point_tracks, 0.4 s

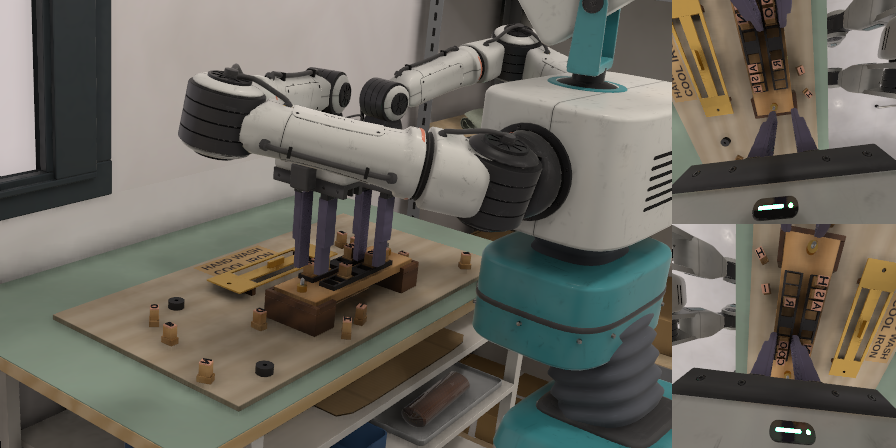R 55 51 1494, -8 94 32, -80 -25 55, 27. L -37 57 1362, -8 94 33, 80 25 -54, 27. Base. Camera 615, 8 -94 -32
0: (375.1, 184.2, 1.455)
1: (380.2, 258.1, 1.481)
2: (356.9, 250.3, 1.506)
10: (316.0, 184.4, 1.323)
11: (322.8, 265.3, 1.350)
12: (298.2, 256.7, 1.375)
base: (0.000, 0.000, 0.000)

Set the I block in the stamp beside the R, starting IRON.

0: (376.0, 177.1, 1.451)
1: (380.9, 251.3, 1.477)
2: (357.5, 243.6, 1.503)
10: (317.5, 184.3, 1.324)
11: (324.0, 265.4, 1.350)
12: (299.9, 256.5, 1.376)
